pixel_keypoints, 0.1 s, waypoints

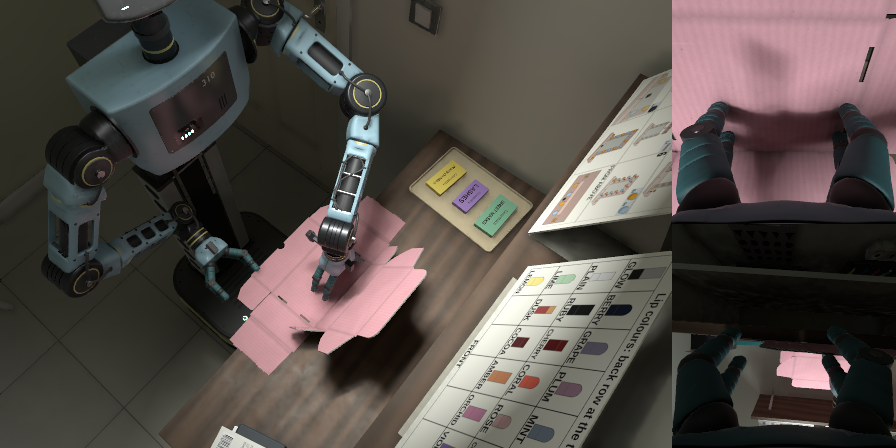R -248 148 1407, 67 74 6, 66 -63 42, 89, tips 19 -53 131, 19 53 131, -19 53 131, -19 -53 131. L 3 125 1398, 1 46 89, 65 -68 35, 112, tips 18 66 131, 19 -66 131, -19 -66 131, -19 66 132. Base. Camera 2151, -1 -46 -89

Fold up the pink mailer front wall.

R383536500399612499432566502t500500500i500500500m500500500r500500500 L499544505516549504485599507t500497502i500506503m500504502r500495501 B500500500
